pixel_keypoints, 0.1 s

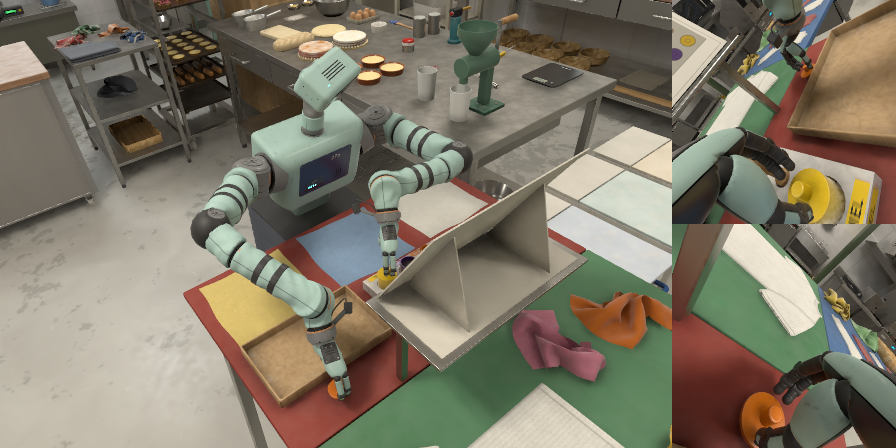R 7 352 1099, 8 78 62, 31 57 -76, 34, tips 13 16 104, 20 63 105, 5 63 105. L 133 108 1291, 7 78 62, -11 -61 78, 34, tips 13 -16 104, 20 -62 106, 5 -63 105. Base. Camera 1828, -7 -78 -62

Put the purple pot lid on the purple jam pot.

R498687500497720502506755498t500500500i500499500m500500500 L556493499553538499558559499t500500500i500500500m500500501 B500500500
